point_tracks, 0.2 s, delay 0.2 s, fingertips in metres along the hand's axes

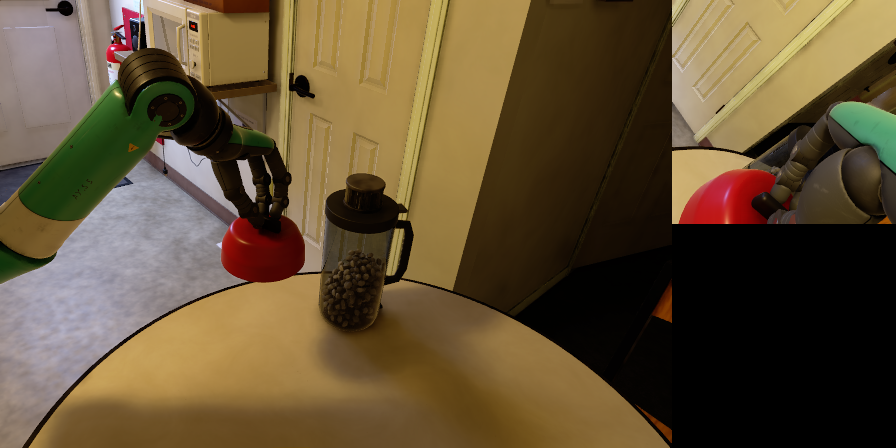R -115 -20 762, 19 84 51, 46 -53 71, 7, tips 21 43 153, 30 71 155, 5 71 154. Camera 1423, 9 -86 -50
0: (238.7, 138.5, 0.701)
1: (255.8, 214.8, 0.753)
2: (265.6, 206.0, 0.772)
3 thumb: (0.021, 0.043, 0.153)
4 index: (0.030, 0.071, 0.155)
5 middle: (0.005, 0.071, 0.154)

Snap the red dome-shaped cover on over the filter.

0: (261.5, 73.6, 0.670)
1: (279.6, 155.6, 0.728)
2: (284.7, 149.3, 0.744)
3 thumb: (0.023, 0.060, 0.147)
4 index: (0.029, 0.060, 0.151)
5 middle: (0.006, 0.066, 0.153)
